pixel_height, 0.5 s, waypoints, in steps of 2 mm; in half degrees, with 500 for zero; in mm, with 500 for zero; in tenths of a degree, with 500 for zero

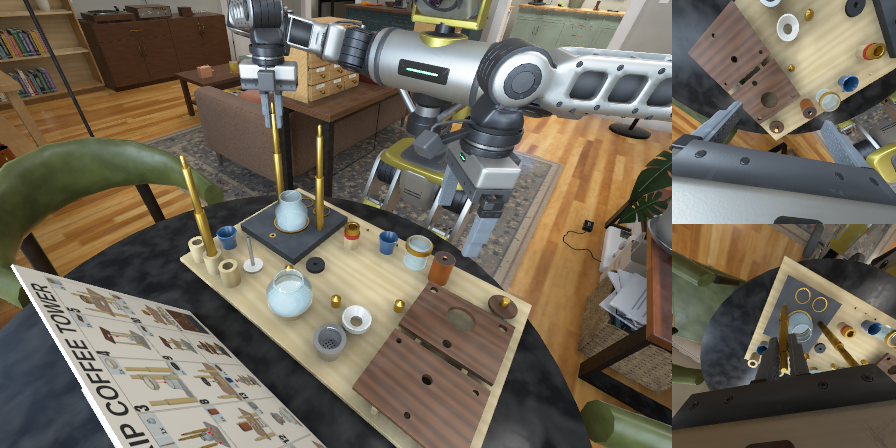R -130 272 683, 0 100 -1, 100 0 0, 13. L 196 291 366, 0 100 0, -2 0 100, 110. Base. Camera 1296, 2 64 77, 100 -4 0

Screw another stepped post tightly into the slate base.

R273122510500611500487 L456220503 B500500500
